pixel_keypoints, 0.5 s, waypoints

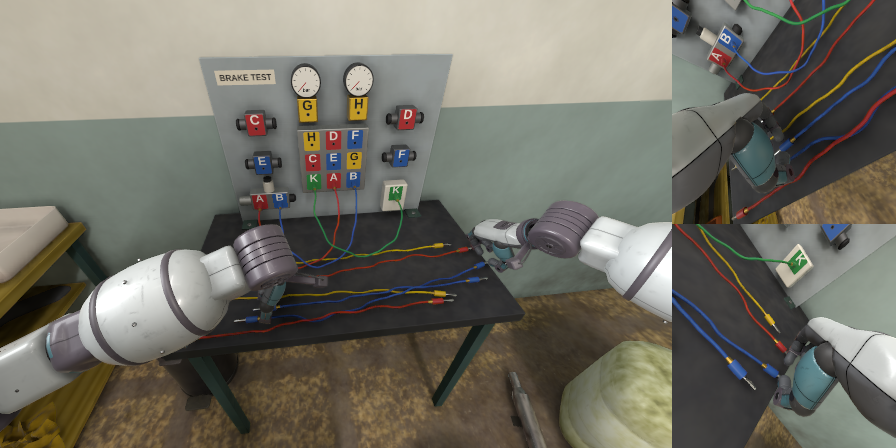R 413 94 740, 24 66 71, -38 -61 69, 10, tips 24 37 133, 26 80 135, 8 54 93. L -161 197 628, -25 87 42, 14 46 -88, 10, tips 24 -36 133, 26 -79 135, 9 -54 92. Base. Head -2 38. Camera 556, 0 -79 -62

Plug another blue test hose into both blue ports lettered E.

R650517500648564498637550505t500500500i500500500m500500499 L439563518431627530432609535t500500500i500499499m500500500 B500500500
